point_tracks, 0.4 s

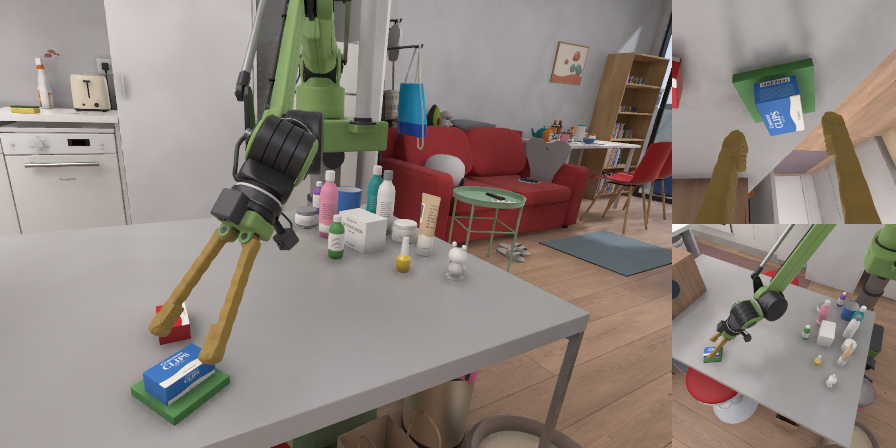R -169 127 426, -38 88 -29, 85 21 -48, 70. Camera 328, 5 -95 -32
0: (234.5, 241.0, 0.461)
1: (160.9, 321.9, 0.448)
2: (213.4, 350.2, 0.405)

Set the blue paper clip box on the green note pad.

0: (248.2, 173.0, 0.456)
1: (174.1, 252.7, 0.443)
2: (228.7, 274.0, 0.400)
